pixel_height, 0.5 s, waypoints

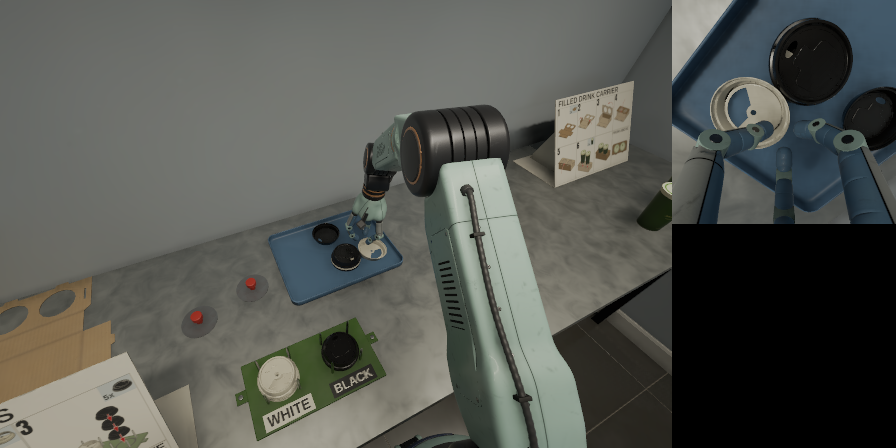R 80 643 590, -10 99 -6, -64 -2 77, 25, tips 0 -21 147, 18 10 147, -18 10 147. Base. Camera 685, 0 71 70, 100 0 0

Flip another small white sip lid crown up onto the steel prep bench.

R362238028500500500498t500502500i498499500m502499500 B500500500
